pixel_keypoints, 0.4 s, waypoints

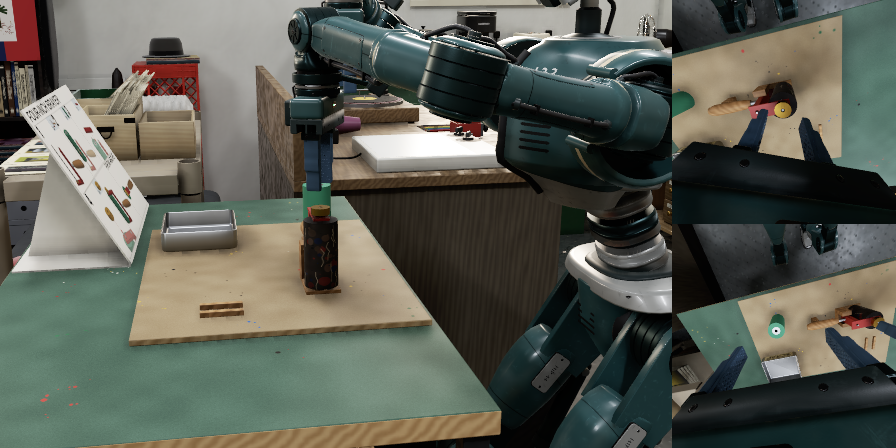R 14 -239 1410, 1 97 26, 15 26 -96, 110. L -24 -66 1201, 2 96 27, -28 26 -92, 45. Base. Camera 427, -1 -97 -26

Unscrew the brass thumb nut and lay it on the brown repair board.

R507179500 L480310502474442500489428503 B500500500
